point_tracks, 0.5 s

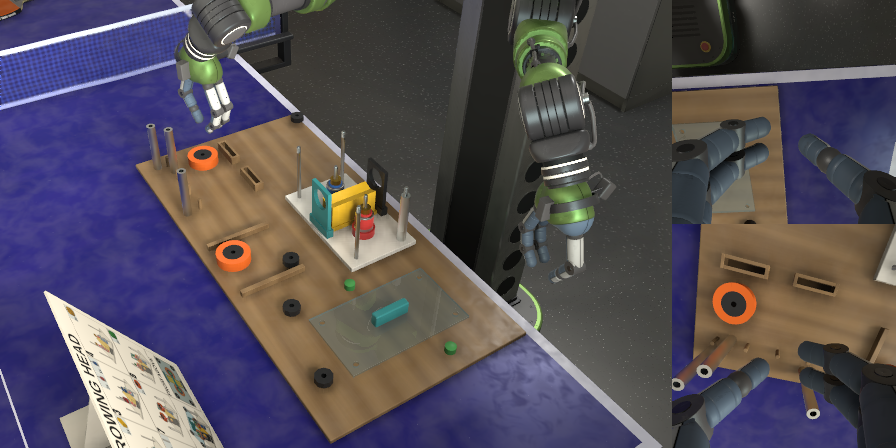R -242 -195 1331, -1 76 65, 78 41 -47, 23, tips 0 -20 145, 12 19 146, -12 19 146. L 305 59 1033, -2 75 66, 41 61 -68, 22, tips 0 20 145, 12 -19 147, -12 -19 147. Base. Camera 901, 2 -75 -66
0: (197.7, 59.8, 1.253)
1: (197.3, 114.4, 1.341)
2: (213.3, 122.2, 1.321)
3: (0.000, -0.020, 0.145)
4: (0.012, 0.019, 0.146)
5: (-0.012, 0.019, 0.146)
10: (565.3, 199.6, 0.954)
11: (554.8, 273.3, 1.019)
12: (537.0, 254.3, 1.048)
13: (0.000, 0.020, 0.145)
14: (0.012, -0.019, 0.147)
15: (-0.012, -0.019, 0.147)
base: (0.000, 0.000, 0.000)

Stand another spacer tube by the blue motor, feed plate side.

0: (155.6, 55.8, 1.289)
1: (160.9, 107.1, 1.382)
2: (169.0, 117.7, 1.355)
4: (0.012, 0.020, 0.146)
10: (565.3, 199.6, 0.954)
11: (554.7, 273.2, 1.019)
12: (537.1, 254.4, 1.048)
14: (0.012, -0.019, 0.146)
